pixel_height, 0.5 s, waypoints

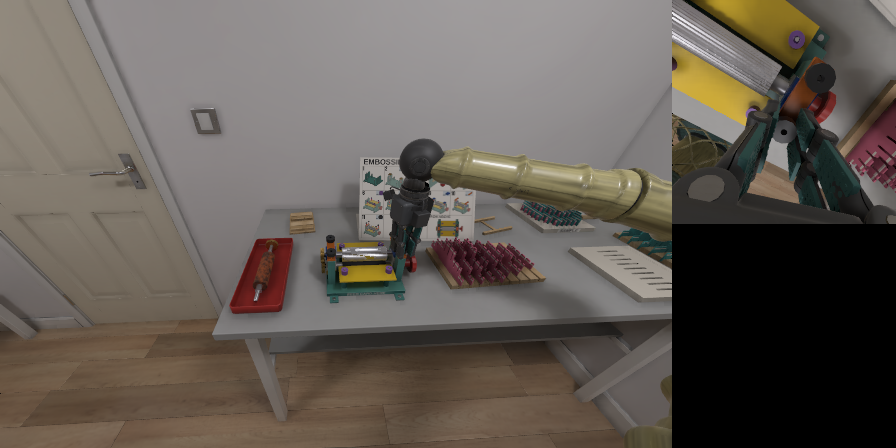R 177 378 462, 0 100 0, 95 0 31, 20. Base. Camera 511, 0 55 83, 100 0 0

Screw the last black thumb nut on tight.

R402245135500616500480 B500500500
